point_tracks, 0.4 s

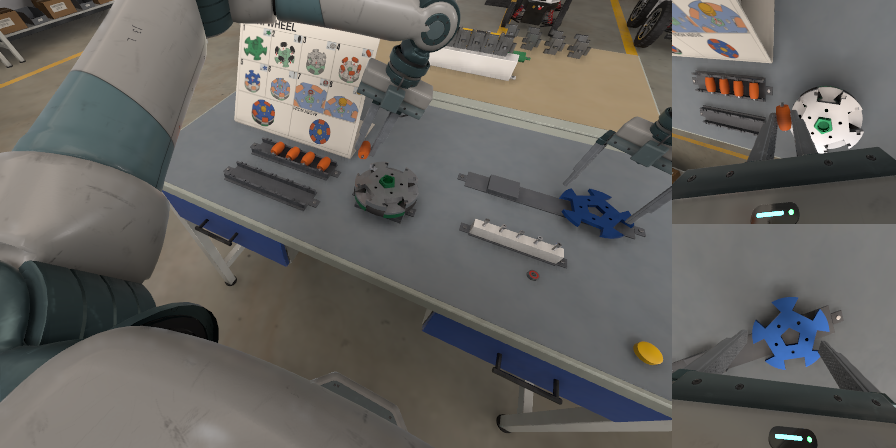R 602 -60 630, 0 60 80, 56 66 -50, 128. L 69 -176 624, -29 52 81, 93 36 10, 25. Base. Camera 525, 0 -60 -80
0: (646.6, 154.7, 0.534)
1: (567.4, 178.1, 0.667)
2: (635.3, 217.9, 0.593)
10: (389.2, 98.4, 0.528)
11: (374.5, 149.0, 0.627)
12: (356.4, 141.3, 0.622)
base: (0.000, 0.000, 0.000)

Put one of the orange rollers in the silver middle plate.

0: (646.9, 154.6, 0.534)
1: (567.7, 178.0, 0.666)
2: (635.6, 217.8, 0.592)
10: (450.6, 123.8, 0.510)
11: (415.8, 168.5, 0.606)
12: (408.0, 164.8, 0.602)
